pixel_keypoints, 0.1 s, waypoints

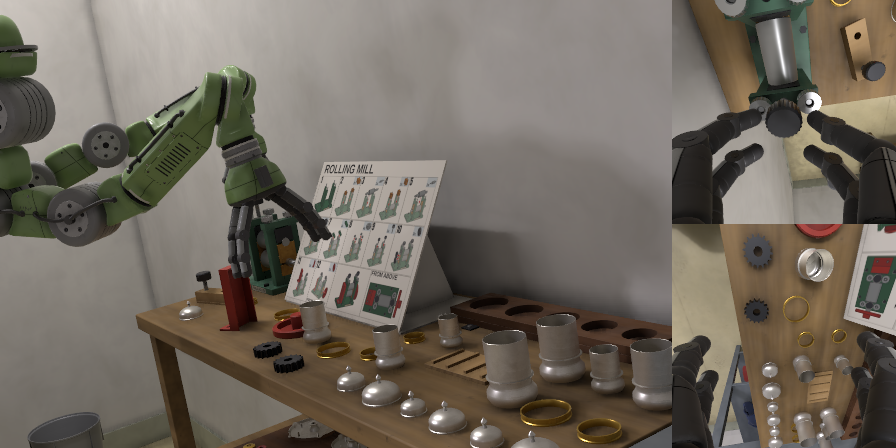R -86 42 1355, 37 92 10, 80 -37 47, 126, tips 18 -74 147, 18 74 147, -18 74 147, -18 -74 147. L -189 -64 1968, 14 96 26, -93 22 -31, 40, tips 18 28 146, 18 -28 146, -18 -27 147, -18 27 147. Base. Camera 430, -17 -97 -16

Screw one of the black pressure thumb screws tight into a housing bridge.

R416433501405566500482512500i500500500m500500500r500500500 L407380499405462493422455503t500501500i500500500m500500500r500500500 B500500500
